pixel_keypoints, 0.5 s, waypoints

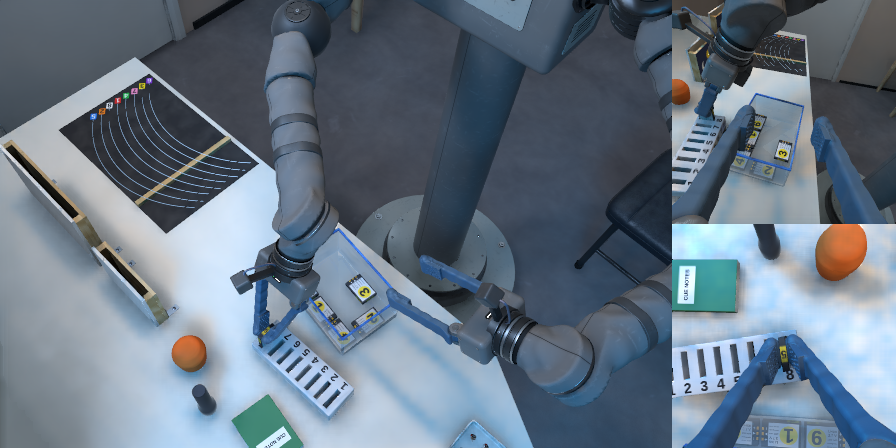R -118 182 1040, -30 76 58, -74 -57 36, 5. L 116 88 916, -68 -35 64, 69 -61 40, 62. Camera 1043, 1 -54 -84

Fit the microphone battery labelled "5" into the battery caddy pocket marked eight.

R447588511435666511427655509 L642639500593560500558613500
